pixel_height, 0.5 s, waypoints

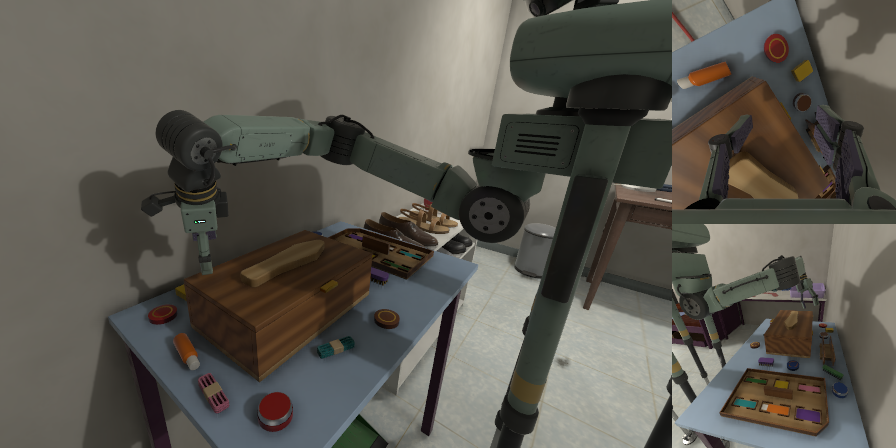R -251 283 566, -16 91 37, -33 -40 85, 79. Base. Camera 456, 1 36 93, 100 -3 0

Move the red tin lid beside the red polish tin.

R160275105459544492500 B500500500
